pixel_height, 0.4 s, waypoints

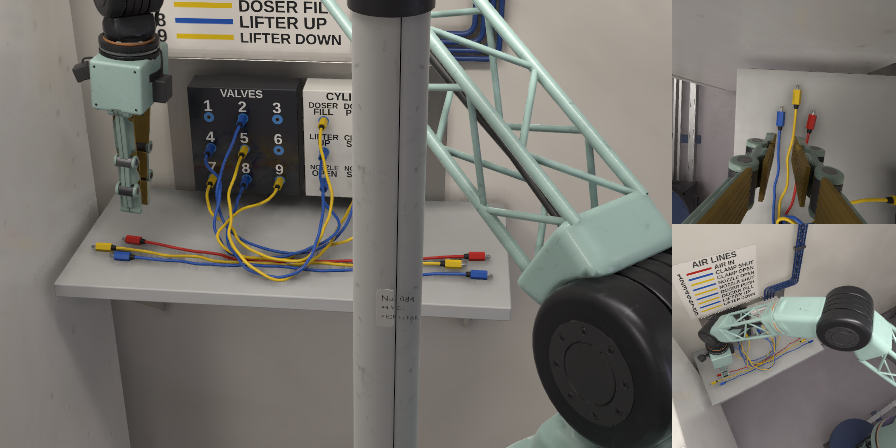R -330 737 1473, -7 100 1, 20 1 98, 22. Camera 856, -1 48 88, 100 1 0

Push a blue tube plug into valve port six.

R126223069501484502500
